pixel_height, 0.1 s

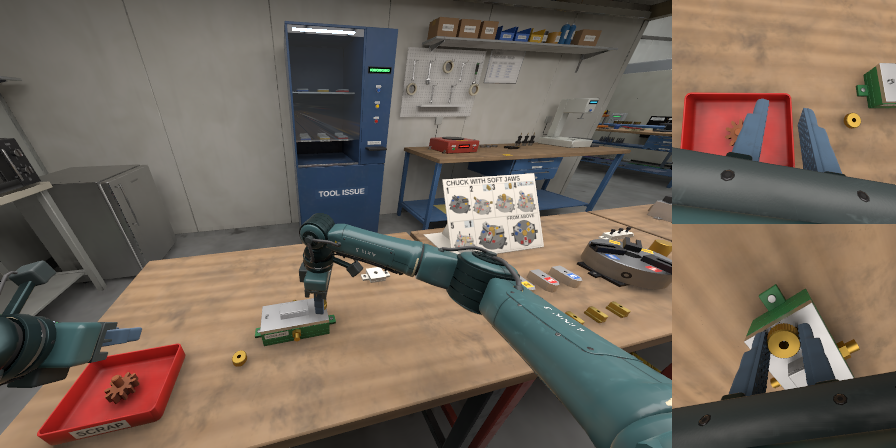R -38 436 405, 0 100 0, -12 0 -99, 28. L -363 340 248, 0 75 66, 100 0 0, 30. Base. Camera 507, 0 46 89, 100 0 0

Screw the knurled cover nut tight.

R320302072501498500472 L119334166 B500500500
